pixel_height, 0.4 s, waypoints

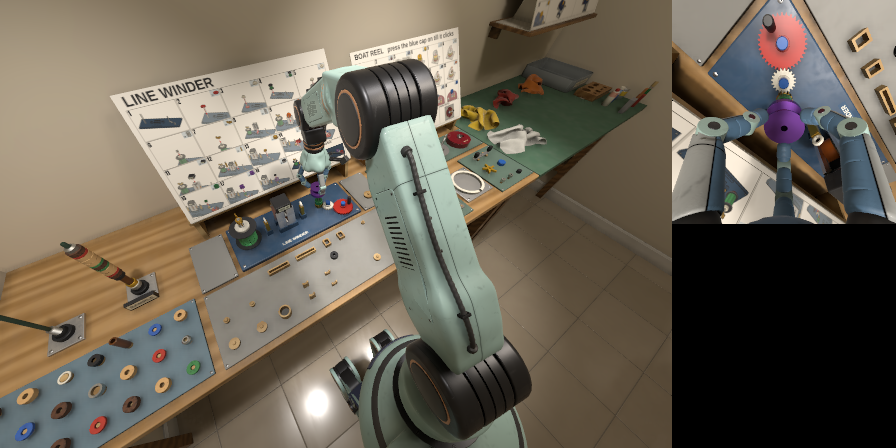R -63 561 581, 0 100 0, -61 0 -79, 43, tips 0 -29 146, 26 14 146, -27 15 146. Base. Camera 669, 0 80 60, 100 0 0

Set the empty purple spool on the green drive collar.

R317188092500500500485t500505498i493496498m506496498
